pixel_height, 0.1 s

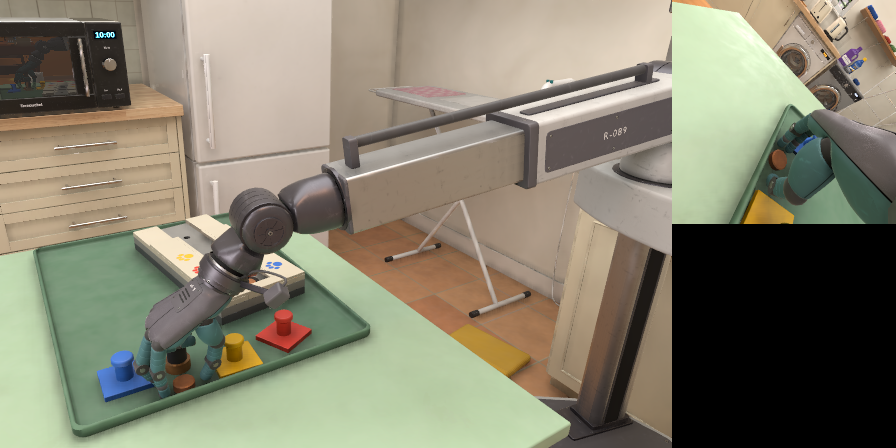R -187 450 556, -5 99 9, -87 0 -49, 41, tips 15 20 122, 23 75 123, 6 76 123, -8 31 79, -18 32 70. Camera 470, 1 38 92, 100 -2 0

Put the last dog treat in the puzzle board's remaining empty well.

R183377019500500500496t500503500i500496500m500497500r500500500l500500500
